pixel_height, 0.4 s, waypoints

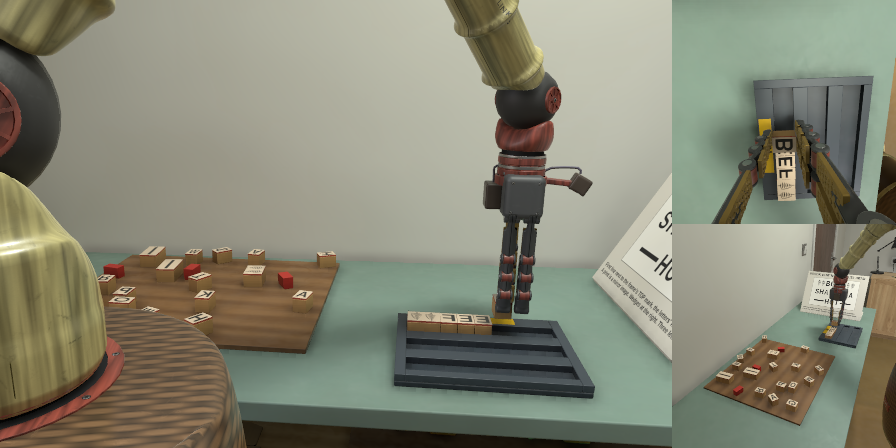R 254 310 815, -1 100 -1, -12 -1 -99, 33. Base. Camera 386, 0 25 97, 100 0 0

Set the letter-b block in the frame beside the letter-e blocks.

R508298068500500500491 B500500500
